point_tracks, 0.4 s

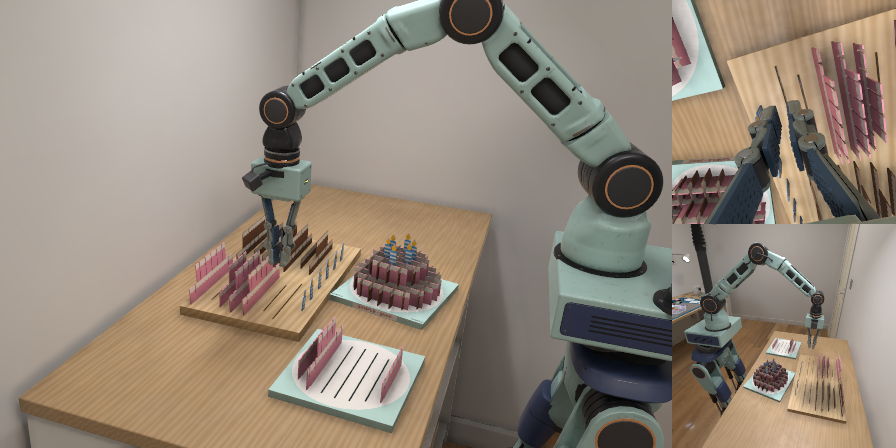R -107 57 1246, -6 92 38, -94 -17 28, 10. Base. Camera 669, 6 -92 -37
0: (280.0, 193.2, 1.201)
1: (285.8, 254.4, 1.242)
2: (271.1, 251.5, 1.251)
base: (0.000, 0.000, 0.000)

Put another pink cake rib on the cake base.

0: (265.4, 190.2, 1.259)
1: (270.9, 248.8, 1.301)
2: (256.9, 246.0, 1.308)
